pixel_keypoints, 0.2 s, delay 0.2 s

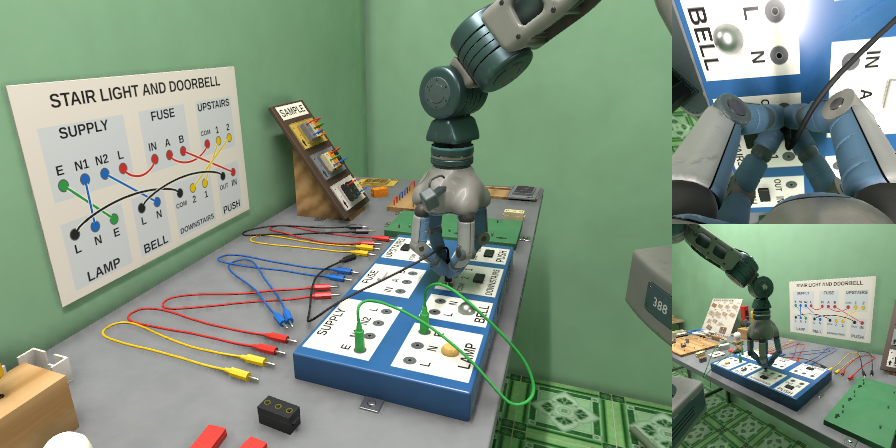R 173 65 766, 5 94 33, -27 -30 91, 4, tips 0 -8 155, 10 0 153, 0 15 155, -12 0 154. Base. Camera 396, -5 -94 -33

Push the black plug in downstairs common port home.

R612464508613578510607571504t500530476i462500464m500456460r541500462 B500500500
